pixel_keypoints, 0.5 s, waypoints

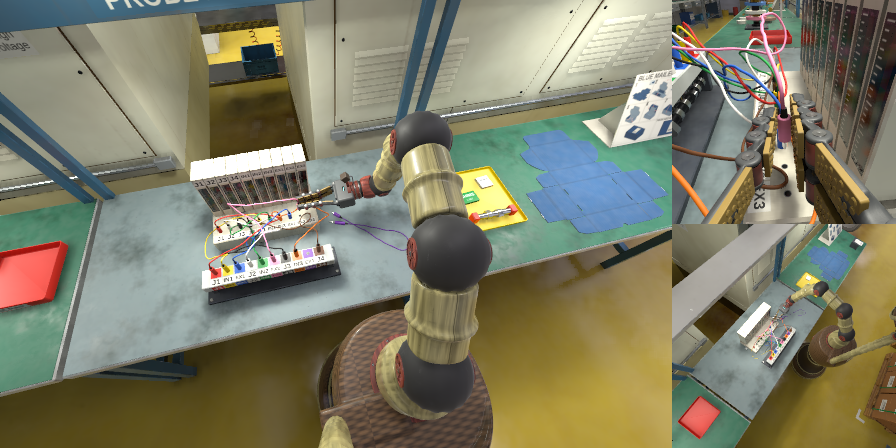R -116 -73 961, -97 23 9, -16 -86 48, 12. Base. Camera 924, 0 -52 -86

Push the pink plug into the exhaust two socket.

R499462517467477522467469517 B500500500
